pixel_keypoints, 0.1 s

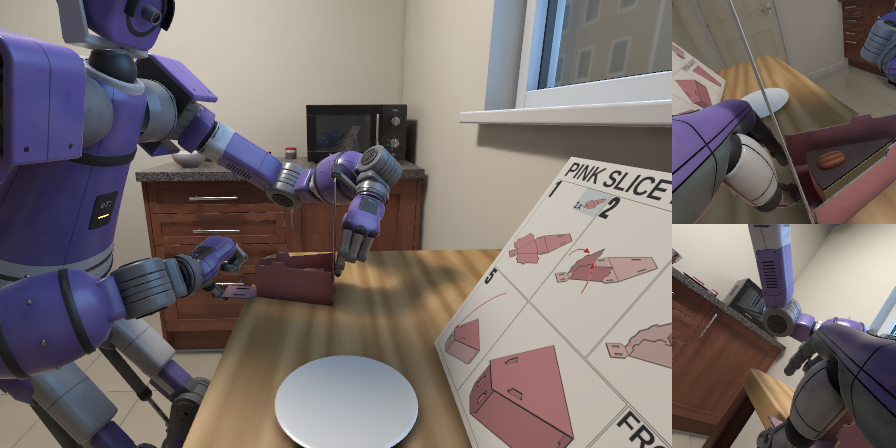R -199 96 732, 26 51 82, 26 -85 45, 46, tips 15 5 124, 15 88 125, 6 43 75, -10 40 66. L 6 76 689, -34 93 13, 2 -12 99, 12, tips 15 -28 124, 15 -66 125, 6 -44 74, -9 -31 73. Base. Camera 310, -1 -96 -26

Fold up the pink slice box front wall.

R363521496392588498403545495t499500500i500500500m500500500r500500500 L525468500503558496502563504t500499500i500500500m500500500r500499499 B500500500
